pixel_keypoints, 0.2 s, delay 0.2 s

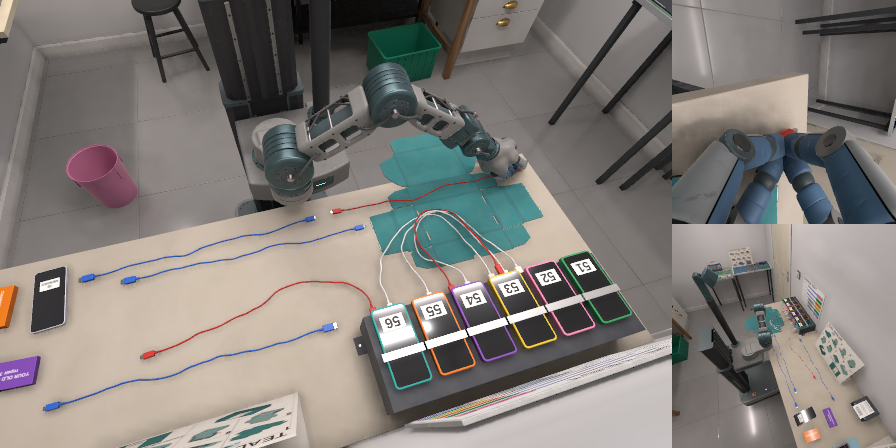R 527 -172 1062, 73 16 67, 63 23 -74, 0, tips 0 -8 158, 10 0 158, 0 8 158, -10 0 159. Base. Camera 1668, 2 -50 -86

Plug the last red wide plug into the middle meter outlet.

R660390472t500530477i459500465m500459464r544500462 B500500500
